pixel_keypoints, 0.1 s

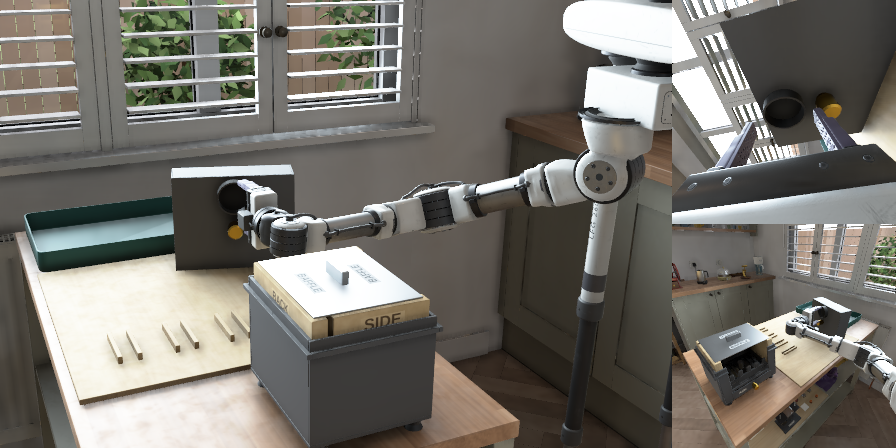R -188 -40 1714, -45 -30 84, 0 94 33, 79. Base. Camera 711, 1 -94 -33

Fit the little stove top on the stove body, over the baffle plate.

R426490509404431509405499508 B500500500
